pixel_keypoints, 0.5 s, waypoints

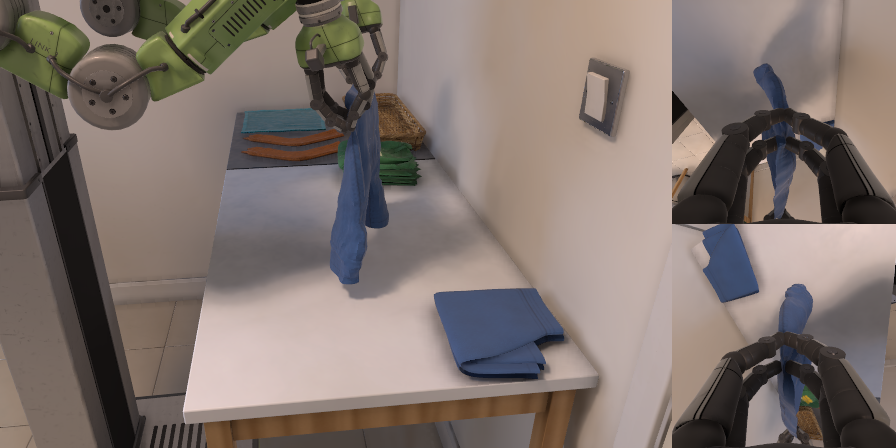R 19 -161 851, 25 79 56, -95 10 29, 0, tips 19 -4 147, 18 5 147, -18 7 145, -18 -9 145. L 57 -270 1078, 17 95 25, 97 -12 -19, 0, tips 19 4 147, 18 -5 147, -18 -9 145, -18 7 145. Base. Camera 1336, -1 -89 -45

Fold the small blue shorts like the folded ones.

R472205466504326460492328465t500530479i500458467m500463473r500538474 L545175464557277455547278460t500470481i500542468m500537474r500463474 B499500500
